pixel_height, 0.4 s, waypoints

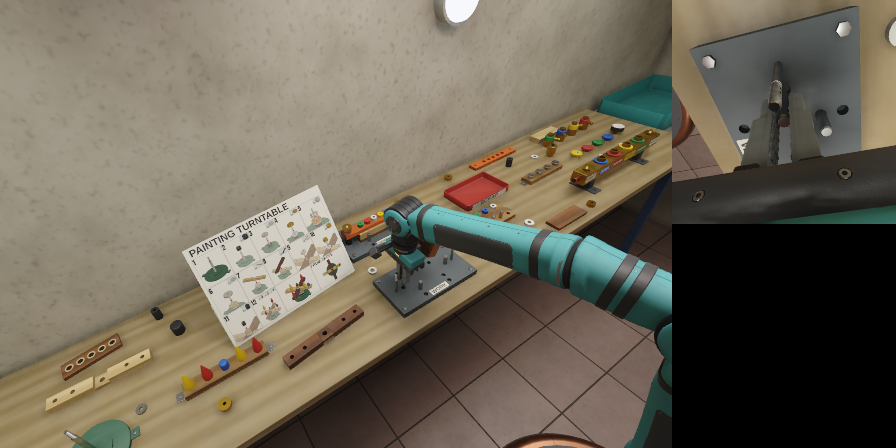R 112 774 674, 0 100 0, -51 0 86, 11. Base. Camera 840, -7 64 77, 99 11 0

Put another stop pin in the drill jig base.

R402278059500500500489 B500500500
